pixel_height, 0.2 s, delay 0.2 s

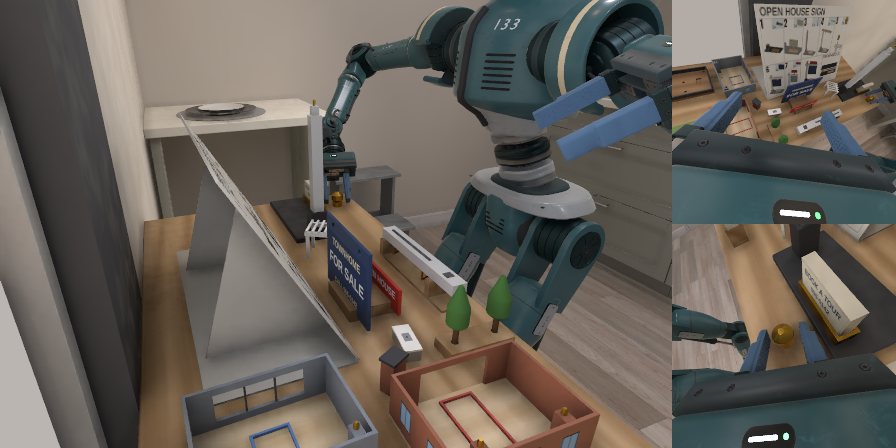R -1 372 1015, 9 61 -78, -99 1 -11, 41. L 221 92 443, -82 54 19, 21 -3 98, 110. Base. Camera 394, 0 40 92, 100 1 0

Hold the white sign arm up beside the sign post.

R336196023500500499507 L559127302 B500500500
